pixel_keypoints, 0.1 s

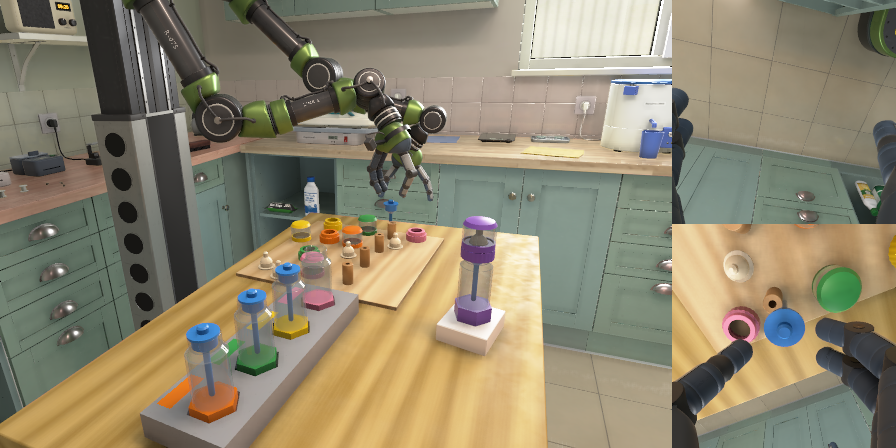R 132 -85 1051, 2 94 33, -72 -21 66, 45, tips 0 -32 145, 12 31 147, -12 31 146. L 212 -91 1347, 2 94 33, -96 -7 26, 126, tips 0 75 145, 12 -74 147, -12 -74 147. Base. Camera 1262, -2 -94 -33

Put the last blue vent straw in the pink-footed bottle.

R555370500567450498543442502t500500500i500499500m500500500 L569396500 B500500500
